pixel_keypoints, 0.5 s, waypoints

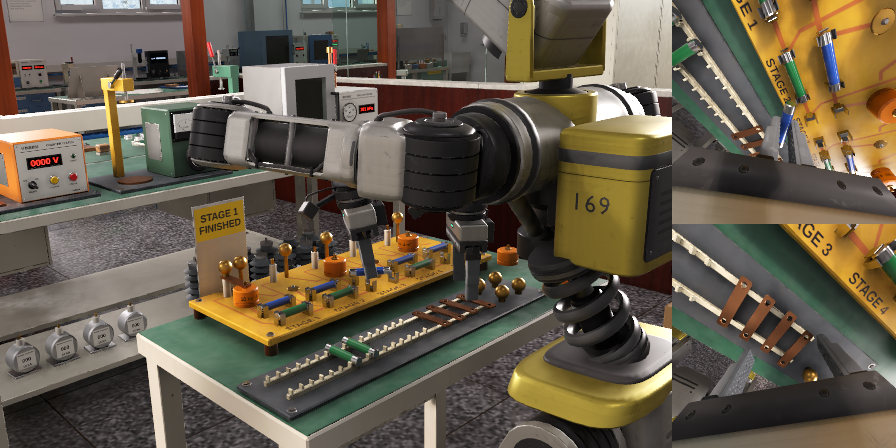R 226 104 1230, 3 96 27, -5 -26 96, 88. L 58 79 1219, 20 94 27, -10 -25 96, 12. Base. Camera 483, -3 -96 -27

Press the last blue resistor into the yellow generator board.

R637487512628590543643579483 L518456566524544566531547580 B500500500
